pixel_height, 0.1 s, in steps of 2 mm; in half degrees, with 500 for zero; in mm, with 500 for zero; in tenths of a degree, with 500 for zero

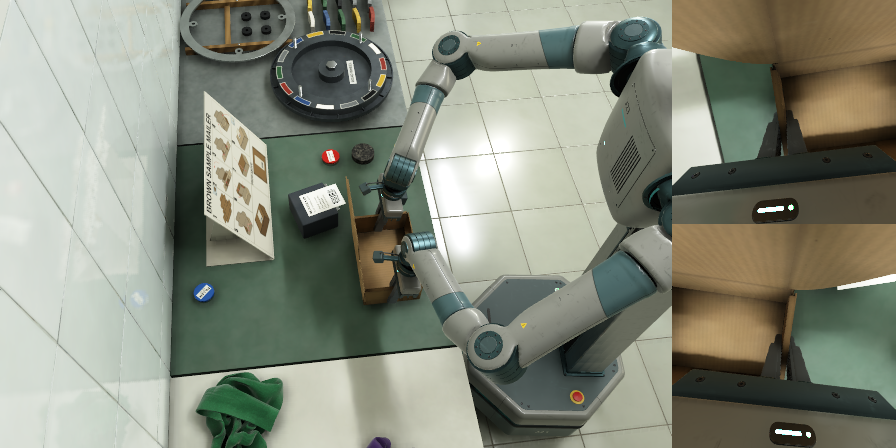R 116 1550 971, -18 98 -2, -11 0 99, 9. L 145 1550 743, -18 98 -2, -12 0 99, 10. Base. Camera 2399, 0 85 53, 100 0 0

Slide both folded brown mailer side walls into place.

R377225421500501499498 L391296421500501499498 B500500500
